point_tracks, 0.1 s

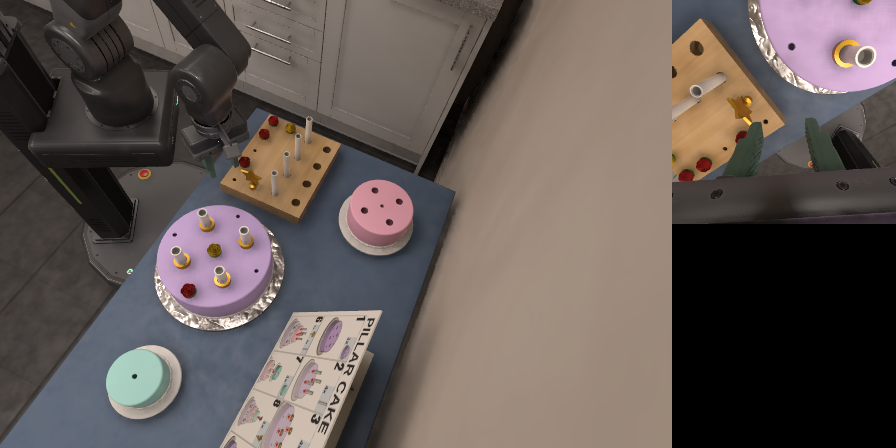R -230 -119 821, -11 47 87, -81 47 -36, 40. Base. Camera 869, 11 -47 -88
0: (212.8, 124.3, 0.716)
1: (235.2, 158.7, 0.832)
2: (208.4, 171.1, 0.811)
base: (0.000, 0.000, 0.000)

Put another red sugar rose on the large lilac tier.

0: (222.2, 104.6, 0.747)
1: (242.8, 140.0, 0.863)
2: (217.2, 151.7, 0.842)
